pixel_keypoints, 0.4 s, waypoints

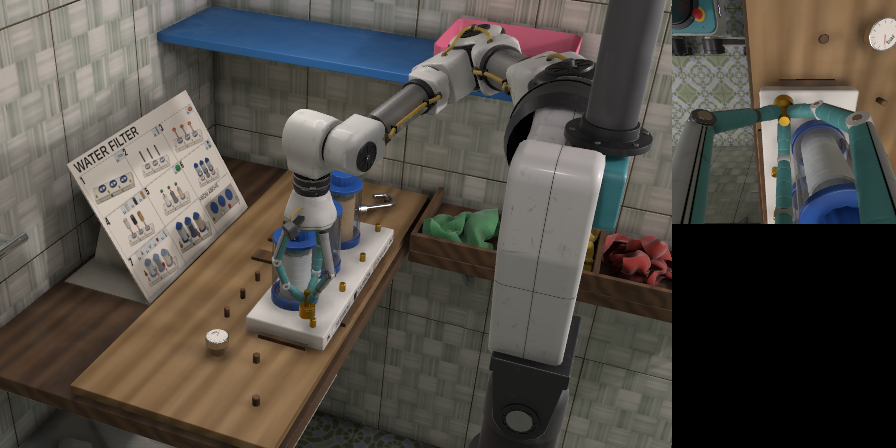R -48 121 1395, -5 87 50, -63 -41 66, 7, tips 0 -10 199, 8 5 199, -9 5 199. Base. Camera 1702, 5 -87 -50

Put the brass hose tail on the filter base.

R480516508482609509474600507t500513495i481489491m519488492 B500500500
